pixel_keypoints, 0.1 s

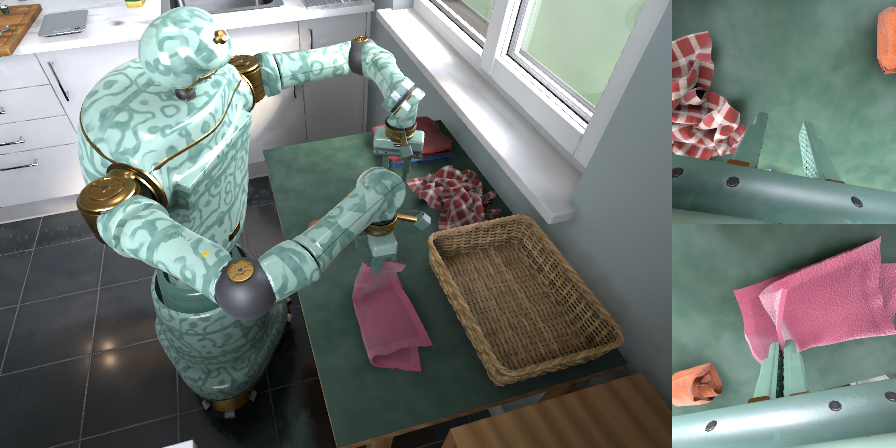R 84 87 932, 3 70 71, 20 69 -69, 3. L 145 -121 1089, 1 68 73, -98 -12 13, 36. Base. Camera 840, -2 -69 -72

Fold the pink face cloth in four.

R549525450543572462547589458 L562365500 B500500500
